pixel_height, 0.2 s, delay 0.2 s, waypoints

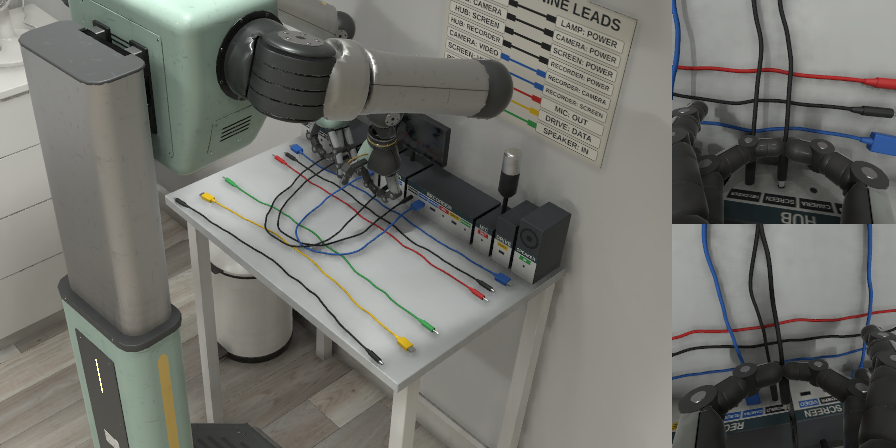R 112 1084 1518, -1 99 15, -66 -12 74, 0, tips 0 -10 129, 23 78 145, 0 7 131, -23 77 145. L 0 1126 1716, -7 98 -18, -68 9 73, 0, tips 0 10 129, 23 -77 145, 0 -7 131, -23 -87 141. Base. Camera 1156, 1 61 79, 100 -2 0

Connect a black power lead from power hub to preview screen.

R376193072500502500500t500506497i500500500m500490494r500501500 L326157030500501500500t500492496i500500501m500513492r500499499 B500500500
